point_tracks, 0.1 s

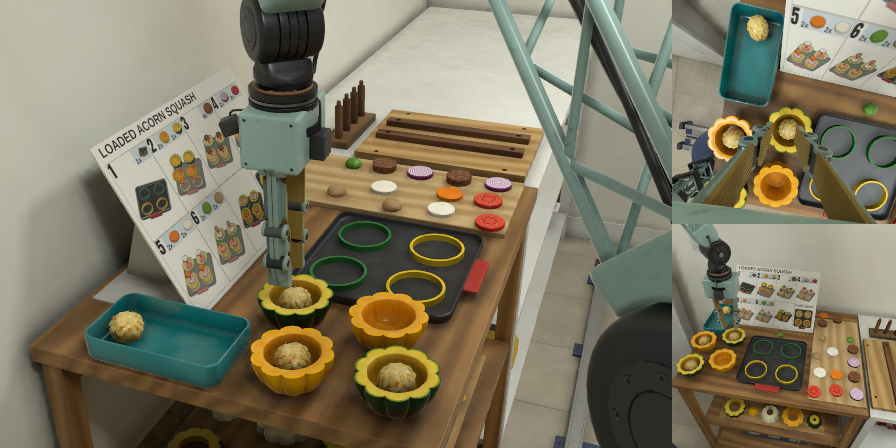R -71 53 1151, -1 88 47, 28 -45 85, 44. Base. Camera 713, 0 -88 -48
0: (284.0, 184.0, 1.094)
1: (277.9, 270.9, 1.124)
2: (292.9, 249.1, 1.178)
base: (0.000, 0.000, 0.000)

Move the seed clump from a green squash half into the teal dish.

0: (291.5, 189.1, 1.108)
1: (286.5, 274.7, 1.138)
2: (300.9, 252.5, 1.192)
